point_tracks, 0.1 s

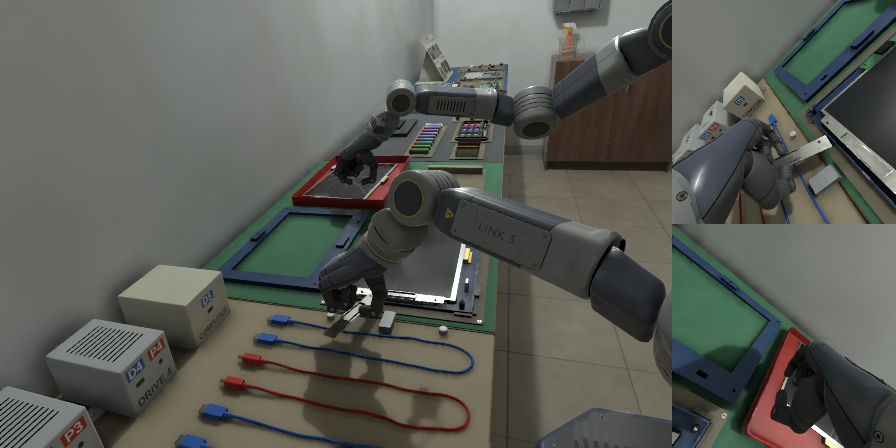R 54 -95 1107, 10 90 42, -94 -5 34, 11, tips 17 29 106, 17 65 108, 6 44 74, -10 40 66, -21 39 60. L 28 139 675, 8 92 40, 90 11 -43, 4, tips 17 -32 107, 19 -59 108, 7 -44 65, -10 -40 58, -21 -41 53. Base. Camera 444, -10 -90 -42
0: (352.7, 137.4, 1.056)
1: (362.6, 184.9, 1.102)
2: (350.8, 184.5, 1.112)
3: (0.017, 0.029, 0.106)
4: (0.017, 0.065, 0.108)
5: (0.006, 0.044, 0.074)
6: (-0.010, 0.040, 0.066)
7: (-0.021, 0.039, 0.060)
10: (347.7, 244.0, 0.627)
11: (360.6, 316.5, 0.670)
12: (345.9, 313.4, 0.680)
13: (0.017, -0.032, 0.107)
14: (0.019, -0.059, 0.108)
15: (0.007, -0.044, 0.065)
16: (-0.010, -0.040, 0.058)
17: (-0.021, -0.041, 0.053)
base: (0.000, 0.000, 0.000)

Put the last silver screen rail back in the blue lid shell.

0: (352.7, 137.6, 1.057)
1: (362.7, 185.1, 1.102)
2: (350.8, 184.7, 1.113)
3: (0.017, 0.029, 0.105)
4: (0.017, 0.066, 0.108)
5: (0.006, 0.043, 0.074)
10: (362.1, 227.2, 0.665)
11: (371.4, 296.9, 0.708)
12: (360.7, 293.6, 0.719)
13: (0.018, -0.040, 0.102)
14: (0.020, -0.052, 0.104)
15: (0.007, -0.044, 0.064)
16: (-0.010, -0.041, 0.057)
17: (-0.021, -0.041, 0.052)
